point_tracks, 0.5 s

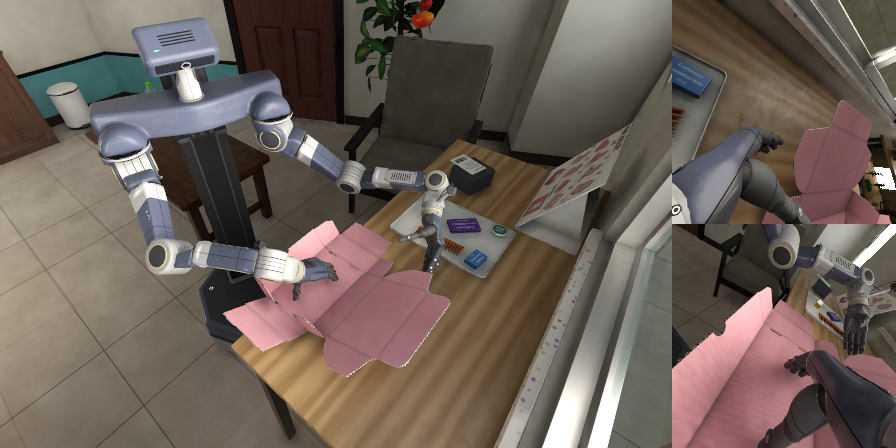R -70 176 995, 3 71 71, 73 -49 47, 96, tips 15 -12 123, 21 106 124, 4 107 126, -12 107 121, -28 105 102. L 226 90 980, -75 61 -24, -63 -78 -1, 96, tips 15 13 123, 21 -106 124, 4 -106 125, -13 -107 121, -28 -104 102. Base. Camera 1621, -2 -71 -70
0: (307.5, 257.3, 0.910)
1: (295.2, 295.5, 0.968)
2: (325.9, 272.4, 1.022)
3: (0.015, -0.012, 0.123)
4: (0.021, 0.106, 0.124)
5: (0.004, 0.107, 0.126)
6: (-0.012, 0.107, 0.121)
7: (-0.028, 0.105, 0.102)
10: (442.7, 228.8, 1.009)
11: (401.4, 238.8, 0.980)
12: (426.8, 270.4, 0.980)
13: (0.015, 0.013, 0.123)
14: (0.021, -0.106, 0.124)
15: (0.004, -0.106, 0.125)
16: (-0.013, -0.107, 0.121)
17: (-0.028, -0.104, 0.102)
base: (0.000, 0.000, 0.000)

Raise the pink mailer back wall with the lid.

0: (307.7, 260.8, 0.920)
1: (295.5, 298.5, 0.978)
2: (326.0, 275.6, 1.032)
6: (-0.013, 0.108, 0.121)
10: (435.4, 236.7, 0.987)
11: (393.0, 247.2, 0.958)
12: (419.0, 279.5, 0.959)
14: (0.021, -0.105, 0.124)
15: (0.004, -0.107, 0.125)
16: (-0.013, -0.107, 0.122)
17: (-0.028, -0.105, 0.102)
